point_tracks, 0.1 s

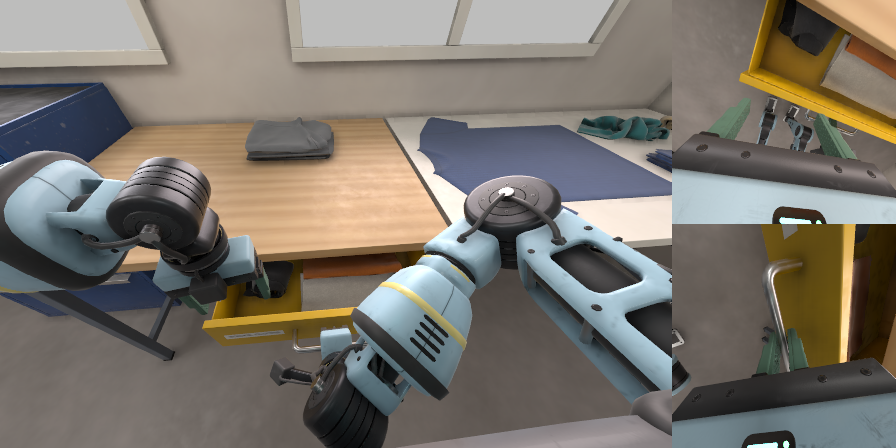R -3 244 451, -6 18 98, -9 -98 17, 12. L -169 124 373, 0 69 72, 96 -19 18, 89. Base. Head -6 46. Camera 1207, 0 -70 -72
0: (338.2, 372.9, 0.333)
1: (334.4, 353.0, 0.449)
2: (332.9, 335.9, 0.454)
10: (203.3, 254.7, 0.287)
11: (267.2, 289.1, 0.384)
12: (198.6, 305.8, 0.363)
base: (0.000, 0.000, 0.000)
head: (-0.101, 0.797)

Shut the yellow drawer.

0: (336.7, 368.2, 0.339)
1: (332.9, 347.7, 0.455)
2: (331.6, 332.6, 0.459)
10: (203.1, 254.5, 0.287)
11: (267.1, 288.9, 0.384)
12: (198.5, 305.6, 0.364)
head: (-0.100, 0.795)
